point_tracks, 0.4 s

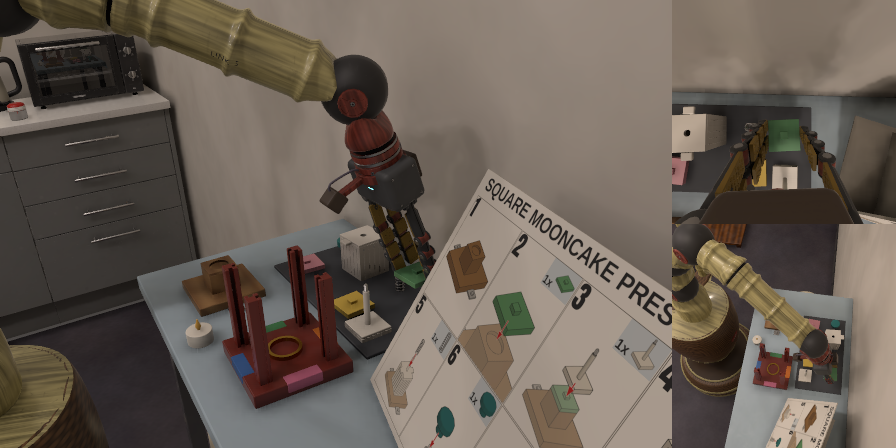R 116 55 842, 34 78 53, 53 30 -79, 49. Camera 486, -7 -91 -41
0: (391.0, 194.6, 0.779)
1: (400.2, 252.9, 0.869)
2: (430.9, 269.8, 0.815)

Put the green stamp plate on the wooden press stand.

0: (333.9, 164.7, 0.786)
1: (350.2, 226.3, 0.874)
2: (373.9, 240.3, 0.825)
